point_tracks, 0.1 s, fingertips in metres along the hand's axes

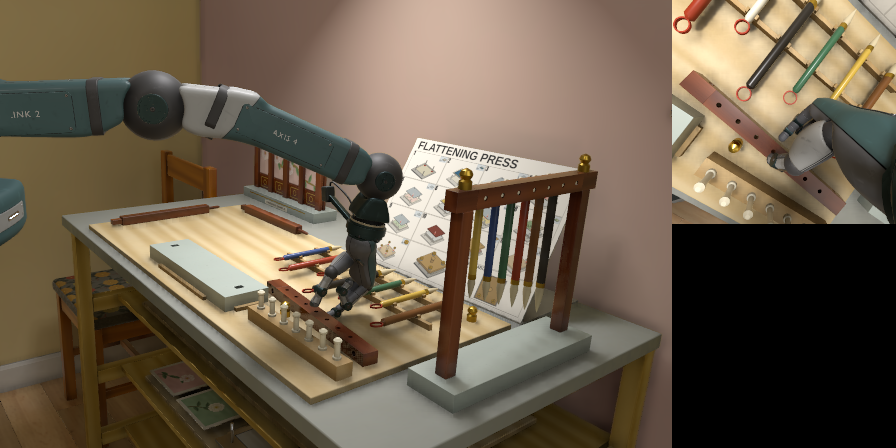R -20 139 1052, -67 72 -16, 52 61 60, 14, tips 16 27 124, 16 68 125, 6 45 62. Base. Camera 462, 5 -96 -28
0: (370.8, 253.7, 1.071)
1: (317.6, 300.6, 1.042)
2: (328.4, 311.5, 1.062)
3 thumb: (0.016, 0.027, 0.124)
4 index: (0.016, 0.068, 0.125)
5 middle: (0.006, 0.045, 0.062)
base: (0.000, 0.000, 0.000)

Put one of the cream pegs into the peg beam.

0: (372.5, 252.9, 1.073)
1: (319.5, 299.7, 1.044)
2: (330.2, 310.6, 1.064)
3 thumb: (0.016, 0.026, 0.124)
4 index: (0.016, 0.067, 0.125)
5 middle: (0.006, 0.044, 0.066)
